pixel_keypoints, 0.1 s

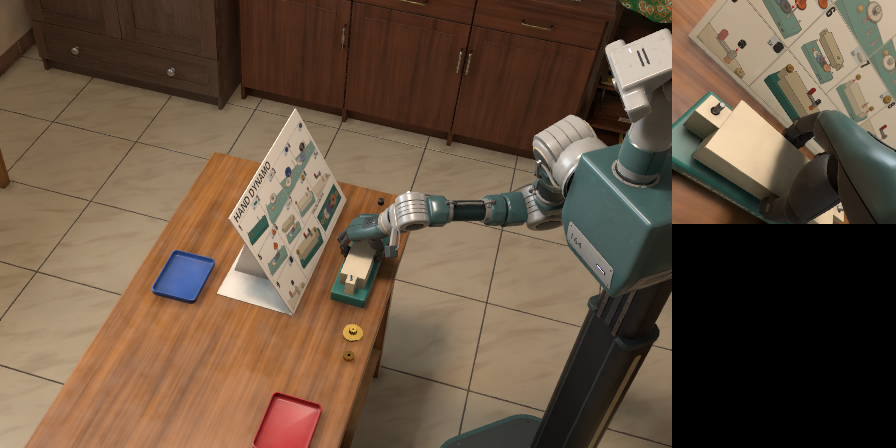R 62 73 1959, -1 59 81, -95 -25 17, 57, tips 15 8 125, 24 81 125, 6 81 125, -11 43 56, -22 42 51. Base. Camera 1481, 6 -71 -70

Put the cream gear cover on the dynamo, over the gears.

R526500500542550500508537500t500499500i500502500m500502500r500499500l501500500 B500500500
